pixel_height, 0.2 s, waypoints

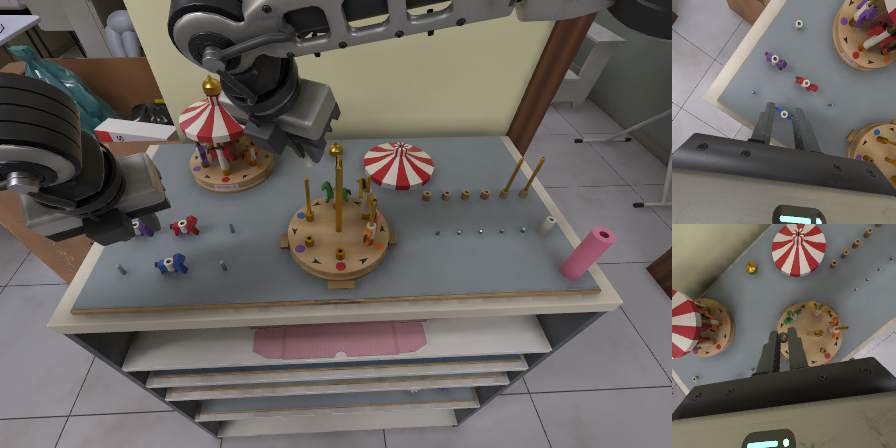R -36 256 362, 23 87 44, 89 0 -46, 12. L -254 315 279, -19 90 39, 90 0 44, 26. Base. Head -2 48. Camera 431, 0 74 67, 100 0 0

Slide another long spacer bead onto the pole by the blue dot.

R298164162500500500488 L116226119499488500500 B500500500 E499500
